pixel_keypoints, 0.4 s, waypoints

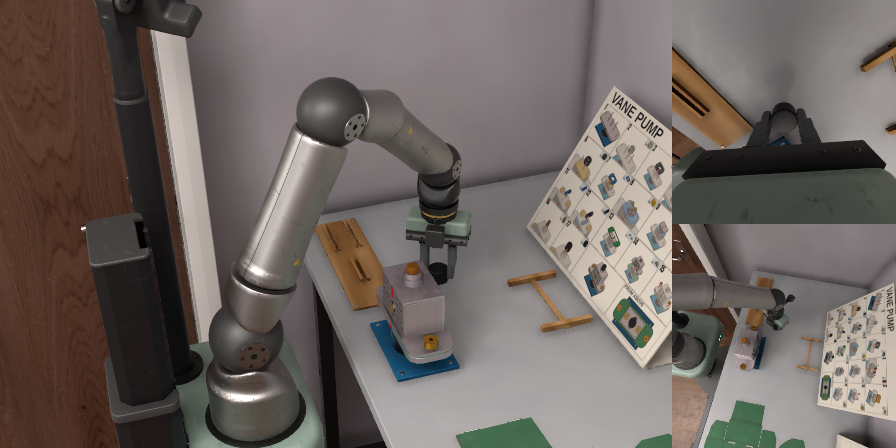R 189 84 1856, 5 84 54, 96 11 -26, 36. Base. Camera 1993, -5 -84 -54

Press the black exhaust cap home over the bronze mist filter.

R591423432578510434604515435 B500500500
